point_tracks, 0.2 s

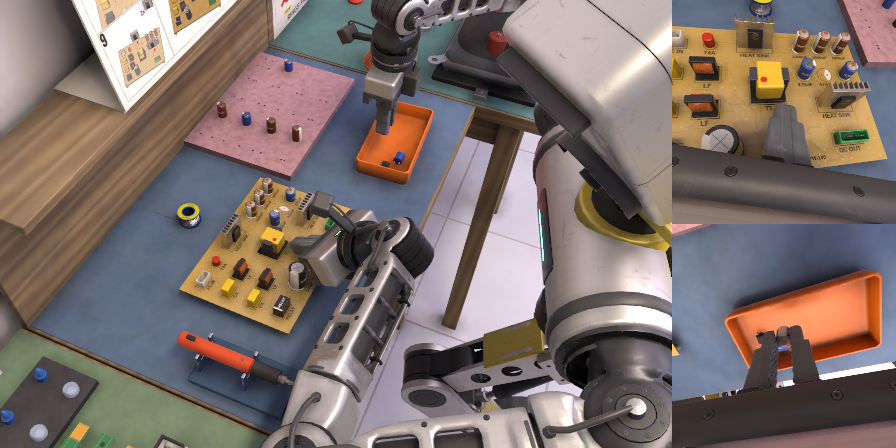R 81 -166 1068, -3 64 76, 40 -69 60, 14. L -51 31 948, -63 1 78, 63 -58 51, 0. Base. Camera 1535, 3 -64 -76
0: (391.5, 60.1, 0.977)
1: (380.5, 127.7, 1.058)
2: (388.0, 115.1, 1.079)
10: (353.3, 246.4, 0.854)
11: (304.0, 240.4, 0.953)
12: (294.9, 248.7, 0.942)
base: (0.000, 0.000, 0.000)

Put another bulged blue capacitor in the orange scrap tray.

0: (390.8, 61.1, 0.978)
1: (381.7, 125.8, 1.064)
2: (386.1, 118.3, 1.077)
10: (351.7, 250.0, 0.861)
11: (304.0, 246.1, 0.961)
12: (295.0, 254.3, 0.950)
